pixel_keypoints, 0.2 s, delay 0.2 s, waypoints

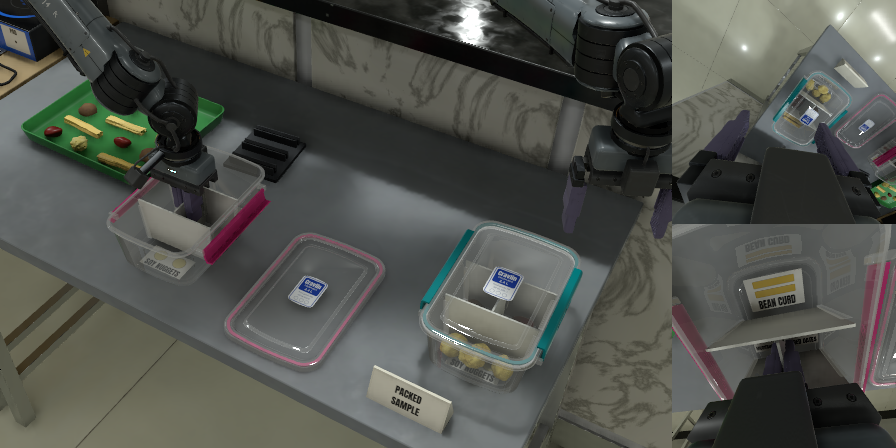R -238 -18 1368, 0 73 68, 87 33 -35, 6. L 330 -4 996, -1 73 69, -100 -6 6, 94. Base. Camera 1778, 1 -73 -69

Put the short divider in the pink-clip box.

R345398501345478503365490499 L800374500 B500500499
